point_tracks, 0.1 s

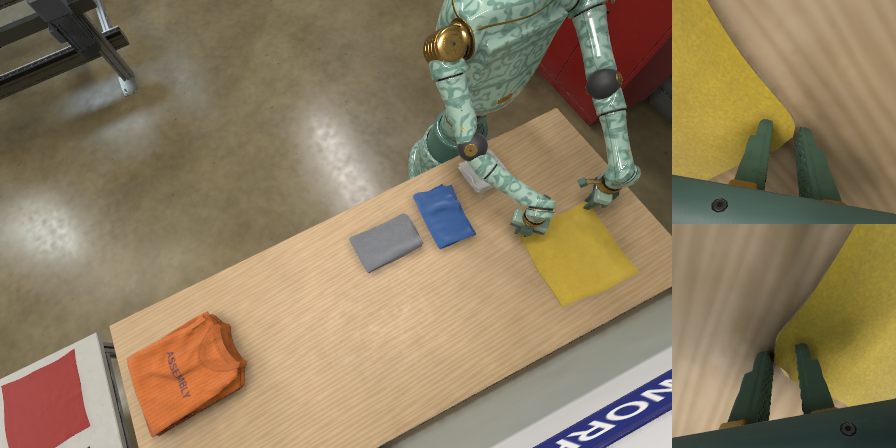R 681 30 1399, 15 39 91, 90 33 -29, 21. L 935 -77 1414, 7 42 90, 38 -85 36, 22. Base. Camera 2189, -9 -36 -93
0: (531.1, 218.1, 1.290)
1: (514.9, 229.2, 1.405)
2: (526.7, 233.0, 1.393)
10: (605.8, 185.8, 1.305)
11: (588.1, 197.6, 1.421)
12: (586.6, 207.0, 1.406)
base: (0.000, 0.000, 0.000)

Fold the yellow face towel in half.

0: (530.6, 218.5, 1.291)
1: (515.3, 229.8, 1.405)
2: (525.4, 233.1, 1.395)
10: (605.8, 186.0, 1.306)
11: (588.0, 198.4, 1.421)
12: (586.7, 206.4, 1.408)
